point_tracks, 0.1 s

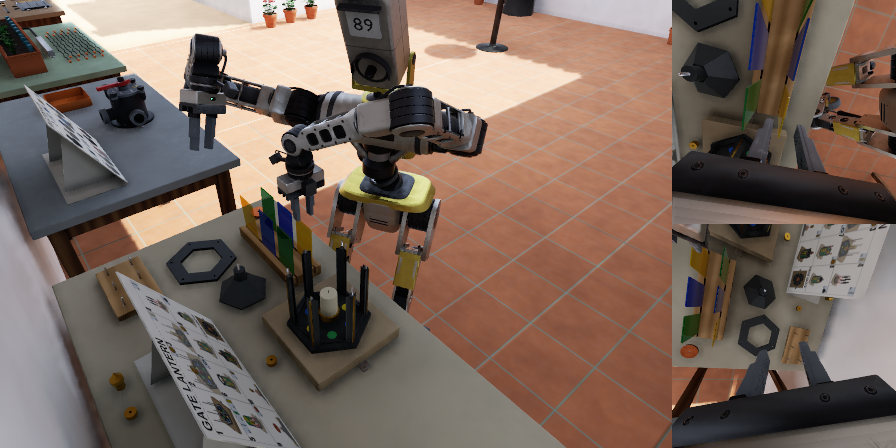R -314 -186 1033, -13 95 28, -36 22 -91, 42. L -85 -29 1147, 1 79 62, 79 -39 47, 30. Base. Camera 873, -1 -79 -62
0: (203.3, 90.4, 0.999)
1: (209.0, 142.7, 1.061)
2: (192.2, 144.2, 1.005)
10: (299.5, 172.3, 1.073)
11: (310.3, 208.3, 1.159)
12: (294.4, 215.5, 1.135)
base: (0.000, 0.000, 0.000)

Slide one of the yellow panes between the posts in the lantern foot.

0: (203.3, 90.4, 0.999)
1: (209.0, 142.7, 1.061)
2: (192.2, 144.3, 1.005)
10: (299.3, 176.0, 1.079)
11: (310.0, 211.6, 1.165)
12: (294.2, 218.8, 1.141)
